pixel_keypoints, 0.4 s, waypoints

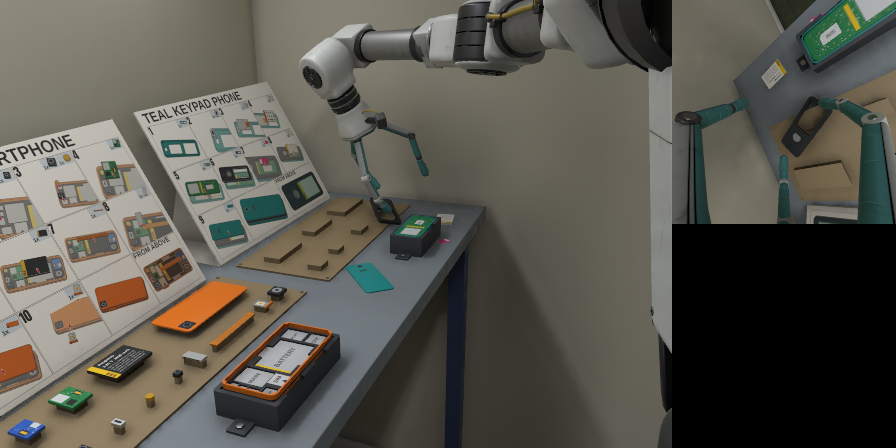R 122 -75 1288, 49 74 45, -86 49 13, 119, tips 0 -66 200, 57 33 200, -57 33 200. Base. Camera 431, -4 -94 -33

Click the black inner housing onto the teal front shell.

R534387507592428506532481506t500500500i500500500m500500500 B500500500
